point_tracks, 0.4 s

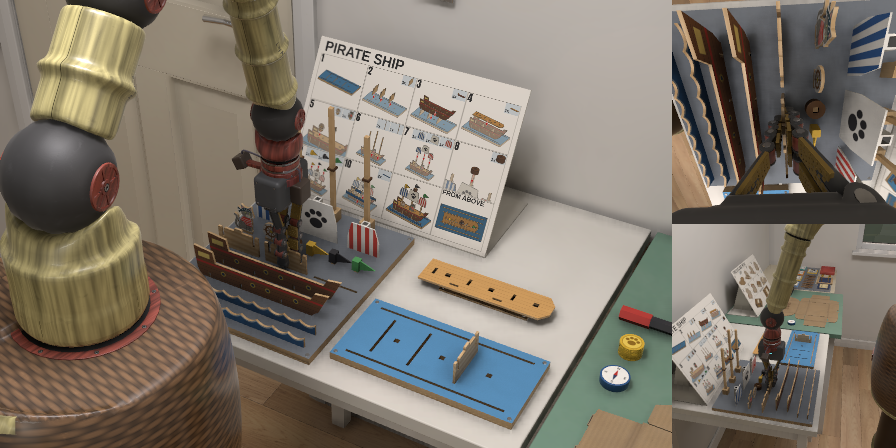R -86 52 1922, 2 80 59, 51 -52 69, 3. Base. Camera 1207, -2 -81 -59
0: (281.4, 196.1, 1.851)
1: (281.0, 257.0, 1.914)
2: (288.4, 249.7, 1.930)
base: (0.000, 0.000, 0.000)

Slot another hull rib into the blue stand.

0: (281.5, 186.0, 1.836)
1: (281.6, 247.2, 1.901)
2: (288.0, 241.0, 1.914)
